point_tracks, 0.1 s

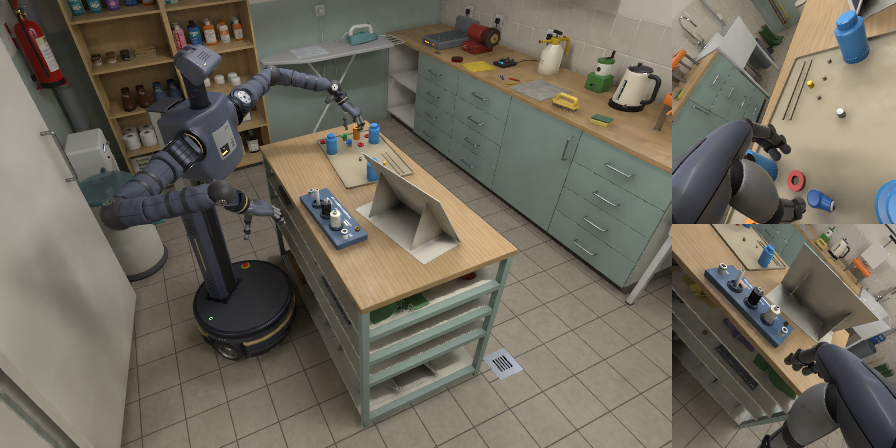R -234 14 1329, 6 77 63, 78 -43 46, 96, tips 15 -12 123, 21 106 124, 4 106 125, -13 107 122, -28 104 102. L 85 -486 2128, 5 78 62, -89 -26 39, 53, tips 15 -12 124, 24 -80 125, 6 -81 125, -10 -40 66, -21 -39 59. Base. Camera 1930, -5 -77 -63
0: (255.0, 196.6, 1.254)
1: (245.8, 235.3, 1.303)
2: (277.0, 219.5, 1.356)
3: (0.015, -0.012, 0.123)
4: (0.021, 0.106, 0.124)
5: (0.004, 0.106, 0.125)
6: (-0.013, 0.107, 0.122)
7: (-0.028, 0.104, 0.102)
10: (351.2, 105.4, 2.054)
11: (345.3, 126.7, 2.142)
12: (358.2, 129.1, 2.114)
13: (0.015, -0.012, 0.124)
14: (0.024, -0.080, 0.125)
15: (0.006, -0.081, 0.125)
16: (-0.010, -0.040, 0.066)
17: (-0.021, -0.039, 0.059)
base: (0.000, 0.000, 0.000)

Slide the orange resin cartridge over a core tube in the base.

0: (255.1, 196.6, 1.254)
1: (245.8, 235.3, 1.303)
2: (277.0, 219.5, 1.356)
10: (353.1, 101.6, 2.096)
11: (347.2, 122.6, 2.185)
12: (360.0, 124.9, 2.157)
15: (0.006, -0.080, 0.125)
